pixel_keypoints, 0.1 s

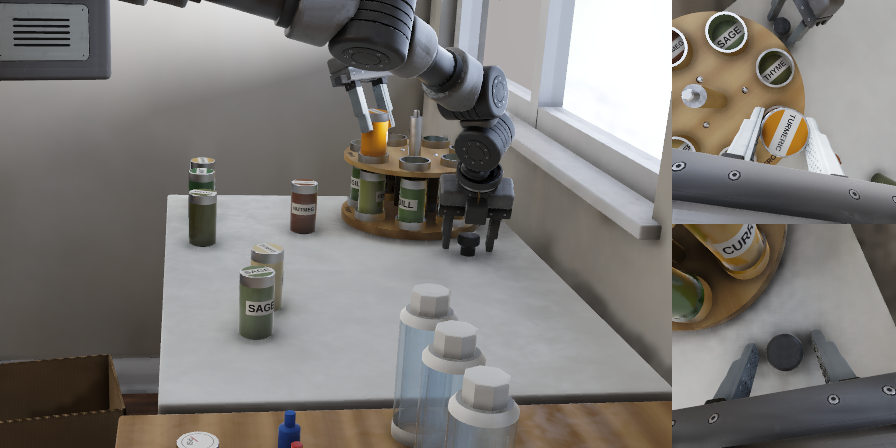R 212 28 1587, -3 73 68, 100 6 -3, 58. L 68 -168 1646, 26 97 -2, -71 18 -68, 43. Camera 514, 5 -95 -30

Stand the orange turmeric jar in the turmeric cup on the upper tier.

R639440500606522500654526500 L521245500529351502551345499
